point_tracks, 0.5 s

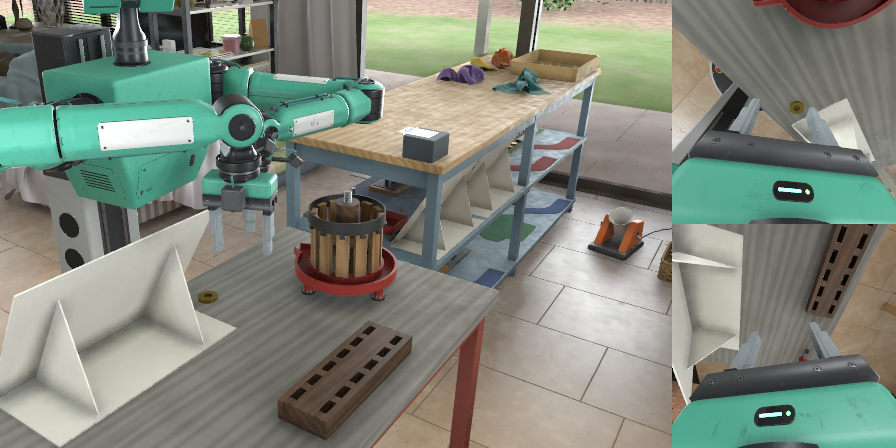R -152 34 1090, -1 91 41, 98 8 -16, 72. L -195 -9 1487, -15 91 39, 16 41 -90, 70. Base. Camera 768, 2 -91 -41
0: (238.5, 174.6, 1.041)
1: (215.3, 241.4, 1.097)
2: (269.4, 246.2, 1.083)
10: (253.0, 168.2, 1.441)
11: (248.7, 227.2, 1.446)
12: (246.9, 211.0, 1.527)
base: (0.000, 0.000, 0.000)

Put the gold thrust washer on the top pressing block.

0: (190.4, 197.3, 0.934)
1: (166.8, 269.6, 0.991)
2: (226.2, 275.9, 0.976)
10: (217.0, 205.3, 1.420)
11: (213.9, 265.2, 1.423)
12: (207.2, 247.3, 1.501)
base: (0.000, 0.000, -0.001)
